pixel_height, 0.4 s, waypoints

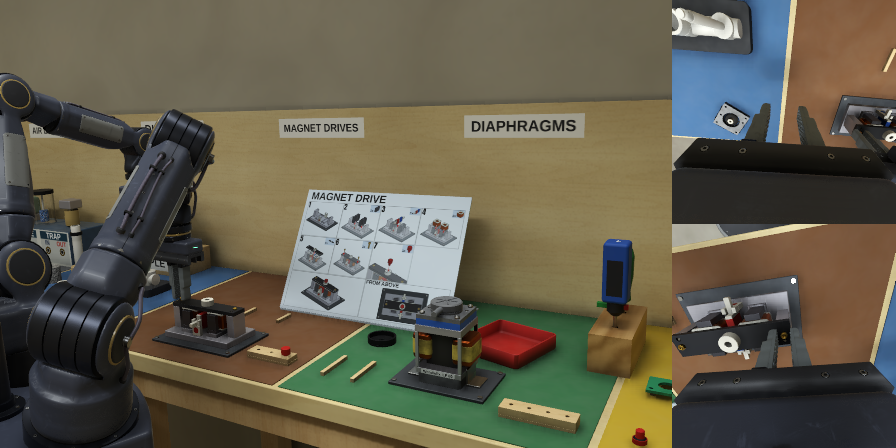R -349 409 1346, 0 100 0, -82 0 57, 16. L -465 317 1524, 0 100 0, 86 0 -52, 35. Base. Camera 499, -1 20 98, 100 4 0

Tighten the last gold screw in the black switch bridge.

R181292090500483501492 L146235182 B500500500
